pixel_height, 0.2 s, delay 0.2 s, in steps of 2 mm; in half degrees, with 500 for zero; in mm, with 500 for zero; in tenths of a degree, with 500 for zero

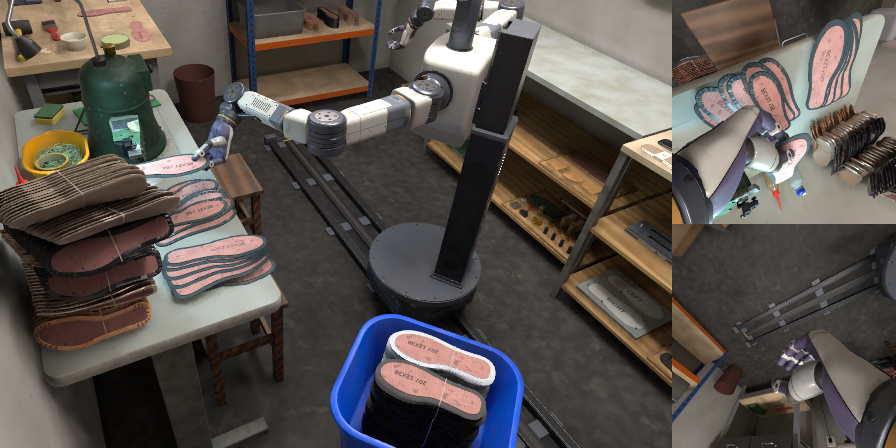R 290 821 2206, -73 31 61, 24 95 -20, 20, tips 15 29 124, 21 65 125, 4 64 125, -12 65 121, -27 68 109. L -324 789 1149, -61 -1 -79, -10 -99 9, 0, tips 15 -37 124, 21 -52 126, 4 -52 124, -12 -49 122, -28 -50 109. Base. Camera 1706, 4 65 76, 100 -6 0

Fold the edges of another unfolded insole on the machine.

R391037442500500500501t500500500m500500500r500500500l499499501 L196160458t501487496i500508497m500501500r500502499l500500500 B500500500
